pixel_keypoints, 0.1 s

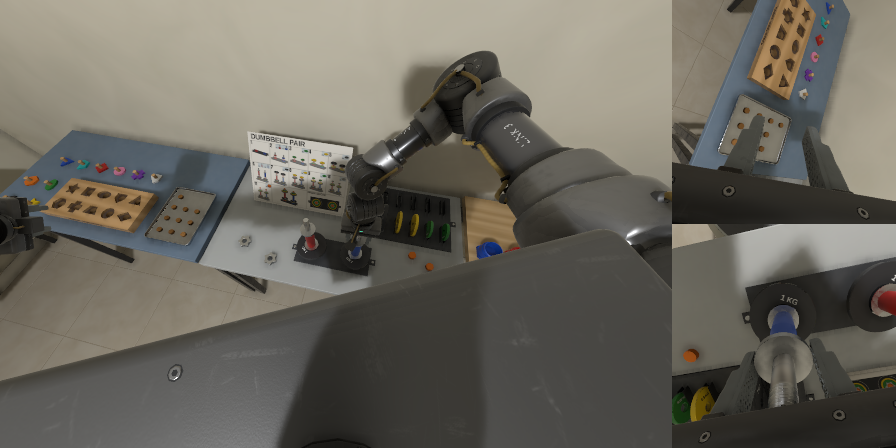R 72 49 734, 0 47 88, -99 -15 8, 52. L -708 -13 536, -43 -16 89, 6 -99 -15, 40. Base. Head -14 62. Camera 860, 0 -47 -88

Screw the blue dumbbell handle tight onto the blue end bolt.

R525495499526522502516520497 L160504500 B500500500
